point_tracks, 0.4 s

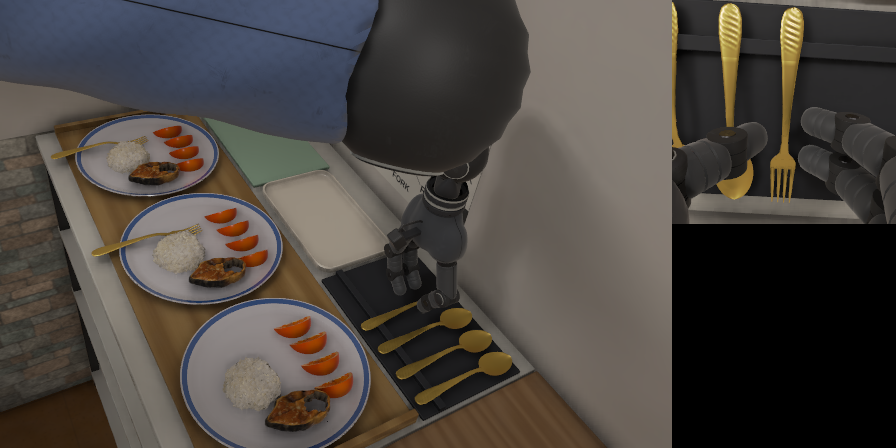R 126 105 990, -12 75 65, -50 -61 61, 23, tips 0 -24 176, 15 22 178, -15 22 178. Base. Camera 771, 12 -74 -66
0: (432.8, 233.5, 0.912)
1: (423.8, 299.7, 0.977)
2: (407.7, 280.9, 1.003)
3: (0.000, -0.024, 0.176)
4: (0.015, 0.022, 0.178)
5: (-0.015, 0.022, 0.178)
base: (0.000, 0.000, 0.000)

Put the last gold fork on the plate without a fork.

0: (427.8, 244.7, 0.929)
1: (418.7, 308.2, 0.996)
2: (404.4, 291.2, 1.020)
3: (0.000, -0.022, 0.176)
4: (0.015, 0.021, 0.179)
5: (-0.015, 0.022, 0.179)
base: (0.000, 0.000, 0.001)
